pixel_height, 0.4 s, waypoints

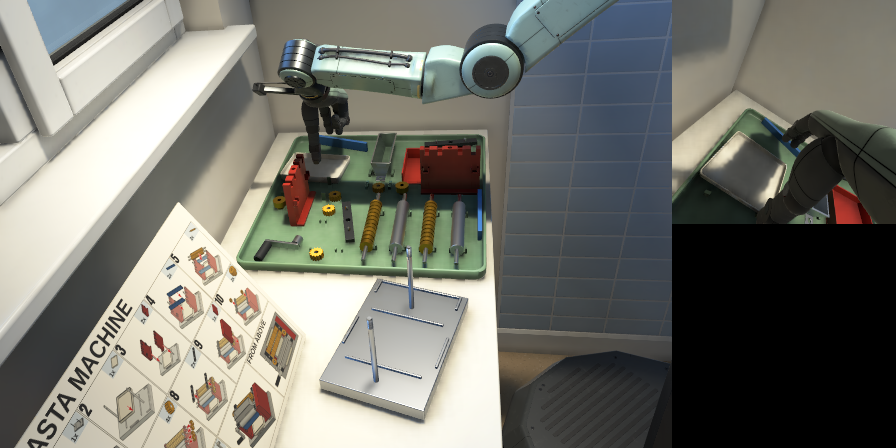R -94 635 1184, 0 100 0, 29 0 96, 108, tips 19 -8 148, 30 120 150, 8 120 149, -14 48 80. Base. Camera 720, -7 59 81, 99 11 0

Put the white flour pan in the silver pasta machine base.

R327158040500500500499t500502500i500498500m500499500r500500500 B500500500
